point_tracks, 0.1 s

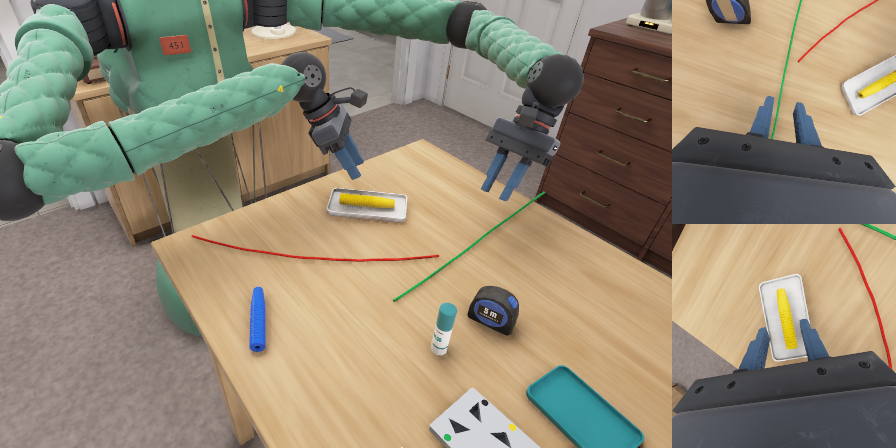R 41 -120 920, 49 72 48, -16 62 -77, 44. L 299 -64 828, -38 88 29, -66 -47 58, 29. Camera 589, 0 -78 -63
0: (325.5, 116.4, 0.862)
1: (356.6, 157.2, 0.944)
2: (352.7, 173.3, 0.895)
10: (528.0, 128.2, 0.794)
11: (484.5, 183.3, 0.842)
12: (507.2, 194.5, 0.814)

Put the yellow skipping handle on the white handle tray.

0: (325.5, 107.7, 0.849)
1: (357.0, 149.8, 0.932)
2: (353.0, 165.6, 0.883)
10: (528.1, 128.5, 0.794)
11: (484.5, 183.5, 0.842)
12: (507.2, 194.7, 0.814)
